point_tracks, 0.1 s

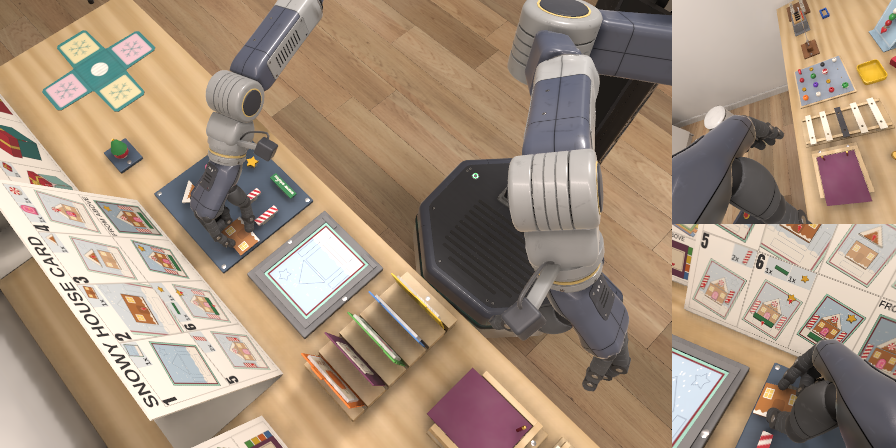R -167 17 983, 29 65 71, -73 63 -27, 14, tips 15 26 125, 15 65 126, 7 44 70, -10 40 61, -21 40 56. L 234 140 642, -19 48 86, -85 -52 10, 96, tips 15 12 123, 21 -106 124, 4 -106 125, -13 -107 122, -28 -104 102. Camera 922, -3 -43 -90
0: (205.4, 184.2, 0.898)
1: (244.6, 226.8, 0.988)
2: (229.3, 239.3, 0.979)
3: (0.015, 0.026, 0.125)
4: (0.015, 0.065, 0.126)
5: (0.007, 0.044, 0.070)
6: (-0.010, 0.040, 0.061)
7: (-0.021, 0.040, 0.056)
10: (609.4, 312.1, 0.539)
11: (499.4, 321.2, 0.648)
12: (591.9, 377.5, 0.636)
13: (0.015, 0.012, 0.123)
14: (0.021, -0.106, 0.124)
15: (0.004, -0.106, 0.125)
16: (-0.013, -0.107, 0.122)
17: (-0.028, -0.104, 0.102)

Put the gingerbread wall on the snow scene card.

0: (203.2, 180.0, 0.886)
1: (239.9, 226.2, 0.973)
2: (230.6, 233.6, 0.968)
3: (0.015, 0.033, 0.123)
4: (0.016, 0.057, 0.124)
5: (0.007, 0.044, 0.067)
6: (-0.009, 0.041, 0.059)
7: (-0.021, 0.040, 0.054)
10: (609.4, 312.1, 0.539)
11: (499.5, 321.2, 0.648)
12: (591.9, 377.5, 0.636)
